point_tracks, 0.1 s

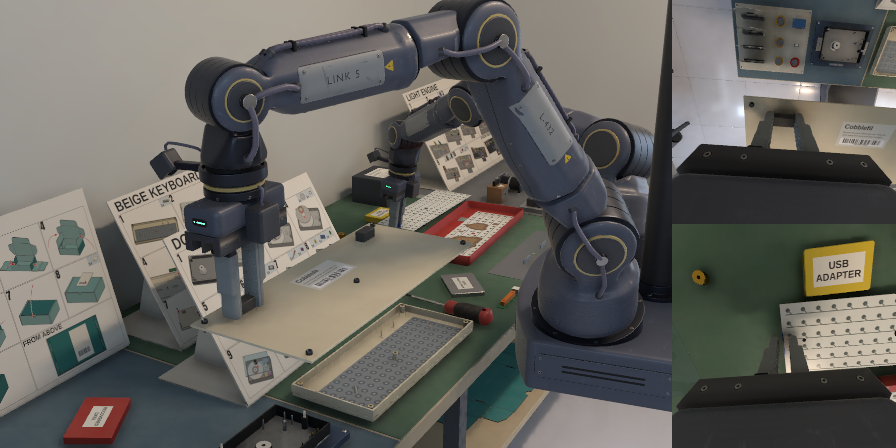R 146 -7 2144, -9 91 41, 56 -30 77, 13. L -100 82 940, 3 94 34, 55 -30 78, 27. Base. Camera 754, -2 -94 -34
0: (400.5, 174.5, 2.095)
1: (391.3, 222.1, 2.131)
2: (398.1, 218.1, 2.157)
10: (234.2, 193.0, 0.899)
11: (255.9, 291.3, 0.958)
12: (228.0, 307.6, 0.921)
base: (0.000, 0.000, 0.000)

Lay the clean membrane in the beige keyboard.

0: (400.6, 174.5, 2.095)
1: (392.5, 221.5, 2.135)
2: (397.2, 218.7, 2.153)
10: (233.5, 192.6, 0.898)
11: (248.4, 295.1, 0.948)
12: (236.2, 302.4, 0.932)
